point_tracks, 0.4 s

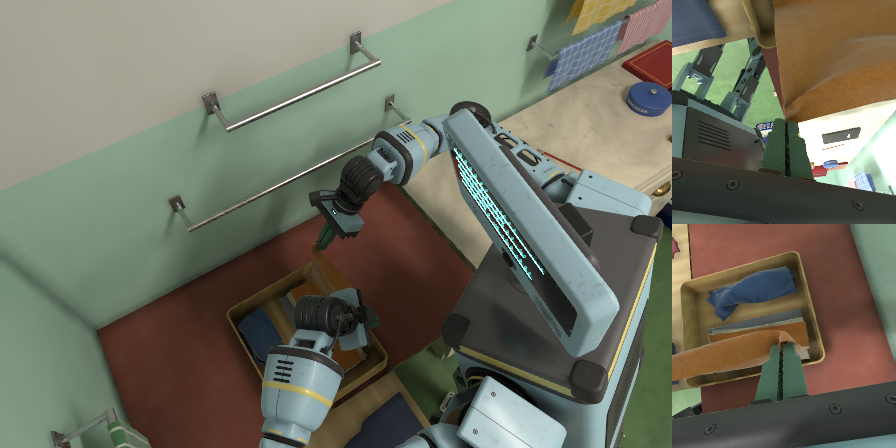R -34 47 1142, -44 72 54, -53 -69 49, 2. L 78 207 1010, 51 22 83, -19 -91 36, 2. Base. Camera 1220, -3 -55 -83
0: (343.3, 205.7, 1.077)
1: (323.3, 246.1, 1.137)
2: (318.6, 239.6, 1.147)
10: (343.9, 317.5, 0.910)
11: (370.9, 315.8, 1.014)
12: (373.2, 325.8, 1.006)
base: (0.000, 0.000, 0.000)

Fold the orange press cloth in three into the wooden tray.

0: (334.0, 216.0, 1.089)
1: (314.9, 254.9, 1.151)
2: (310.7, 248.9, 1.160)
10: (336.3, 325.7, 0.923)
11: (361.2, 325.6, 1.029)
12: (363.3, 334.8, 1.021)
